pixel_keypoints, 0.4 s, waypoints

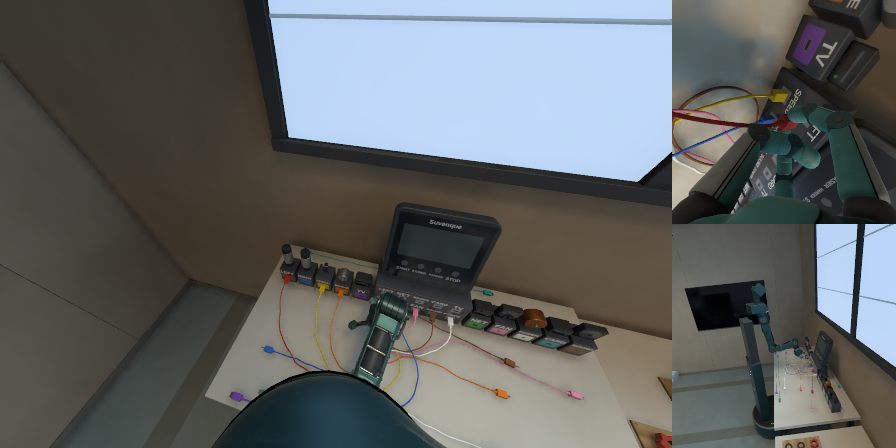R 160 289 773, 20 6 98, 29 -96 0, 25, tips 0 30 106, 13 7 149, -16 9 150. Base. Head -8 45. Camera 848, 0 -70 -71

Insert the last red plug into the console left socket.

R546630526545619522547608522t500500500i480489486m520488488 B500500500
